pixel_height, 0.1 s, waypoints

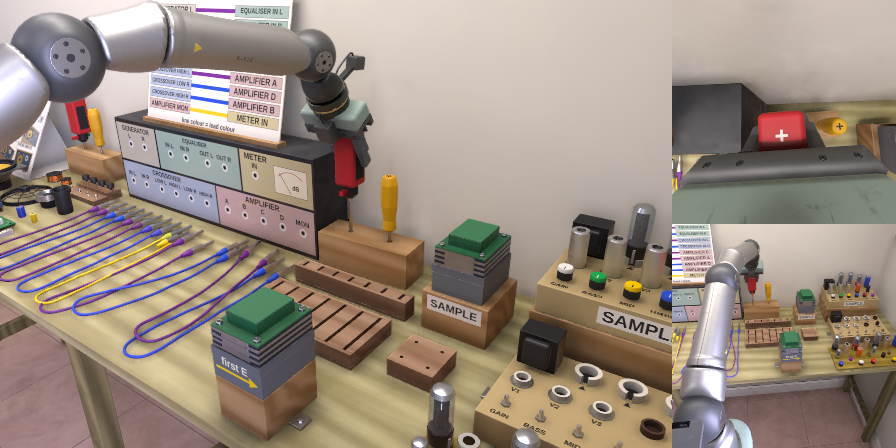R 20 324 1002, 28 87 41, 82 0 -57, 42. Camera 539, -1 41 91, 100 3 0

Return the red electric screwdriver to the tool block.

R352167194500500500490
